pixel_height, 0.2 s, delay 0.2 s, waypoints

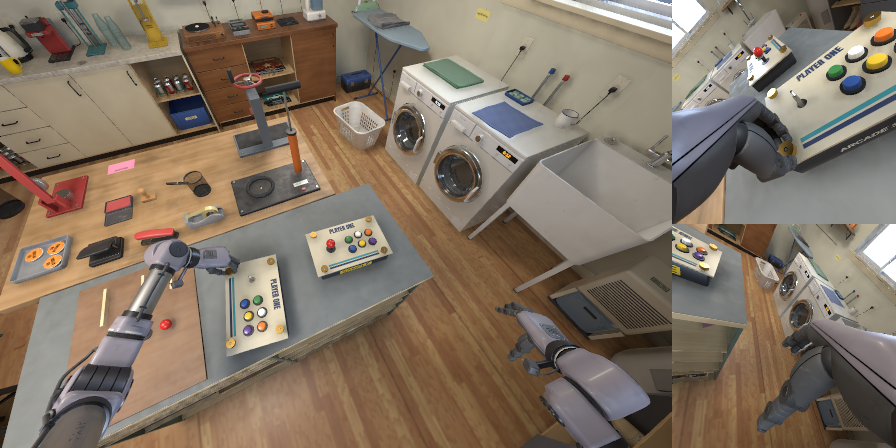R 459 661 80, 0 100 0, 20 0 98, 96, tips 15 -12 123, 26 105 124, 5 106 125, -16 106 122, -40 102 103. L -392 782 297, -1 100 1, -94 0 -35, 17, tips 16 -30 124, 22 -63 126, 5 -61 125, -12 -42 56, -28 -39 51. Base. Head 11 57. Camera 855, 0 84 54, 100 0 0

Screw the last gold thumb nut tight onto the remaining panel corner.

R507331193500500500500 L228270074499597500486t503473489i499516494m500511495r500500501l500500501 B500500500 E499500
